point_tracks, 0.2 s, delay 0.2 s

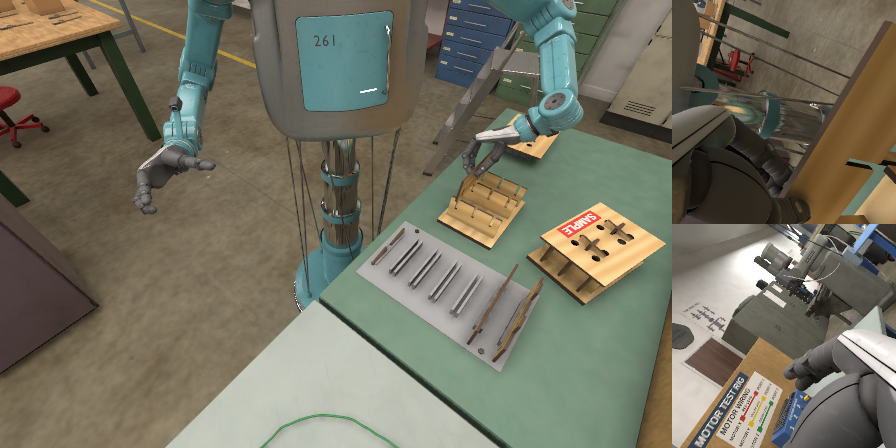R -265 -68 554, 73 37 -57, -66 59 -46, 96, tips 15 -12 123, 21 106 124, 4 106 125. L 367 -140 862, -27 83 49, 74 50 -45, 2, tips 16 -39 125, 21 -55 125, 5 -56 125. Base. Camera 1587, -2 -67 -74
0: (149.5, 163.3, 0.622)
1: (207.1, 164.8, 0.580)
2: (146.6, 201.9, 0.527)
3: (0.015, -0.012, 0.123)
4: (0.021, 0.106, 0.124)
5: (0.004, 0.106, 0.125)
10: (497.4, 125.3, 0.803)
11: (478.1, 171.6, 0.857)
12: (470.5, 168.1, 0.867)
13: (0.016, -0.039, 0.125)
14: (0.021, -0.055, 0.125)
15: (0.005, -0.056, 0.125)
base: (0.000, 0.000, 0.000)

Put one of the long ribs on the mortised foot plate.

0: (149.5, 163.3, 0.622)
1: (207.1, 164.8, 0.580)
2: (146.5, 201.8, 0.527)
10: (496.8, 128.0, 0.804)
11: (477.2, 173.5, 0.862)
12: (470.2, 170.1, 0.871)
13: (0.017, -0.049, 0.121)
14: (0.021, -0.049, 0.123)
15: (0.004, -0.053, 0.124)
